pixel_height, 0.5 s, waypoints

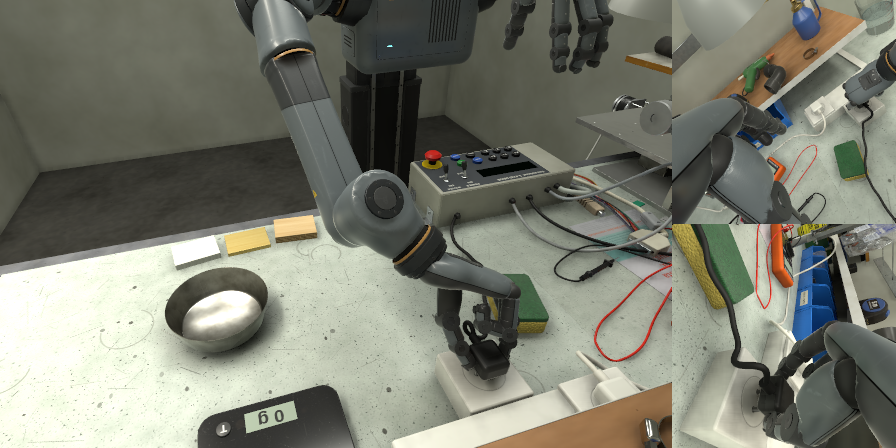R 166 414 310, 16 84 -52, 99 -12 10, 17, tips 16 24 123, 26 69 125, 6 45 63, -14 43 56. L 263 139 581, 0 100 0, -28 0 96, 96, tips 17 13 122, 29 -106 123, 6 -107 125, -18 -107 121. Camera 488, -2 58 81, 100 3 0

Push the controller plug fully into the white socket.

R485354071500500500485t506525492i498476491m500500500r500500500 L536049348
